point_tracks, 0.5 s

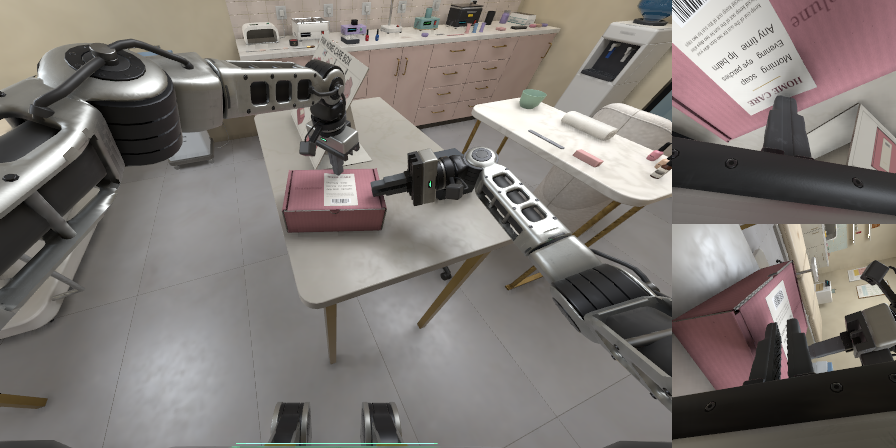R 91 -78 513, -97 20 16, -25 -67 -70, 8. L 5 -138 579, 13 51 85, -73 -53 44, 0. Base. Head 0 49. Camera 434, 0 -66 -75
0: (432.1, 175.1, 0.493)
1: (376.8, 192.4, 0.522)
2: (375.1, 182.6, 0.503)
10: (329.8, 126.4, 0.478)
11: (334.2, 166.3, 0.584)
12: (340.0, 169.7, 0.575)
base: (0.000, 0.000, 0.000)
head: (0.001, 0.850)

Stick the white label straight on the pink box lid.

0: (429.5, 172.6, 0.516)
1: (378.0, 192.2, 0.555)
2: (375.3, 183.3, 0.535)
10: (328.2, 127.5, 0.480)
11: (332.8, 167.2, 0.586)
12: (338.6, 170.6, 0.577)
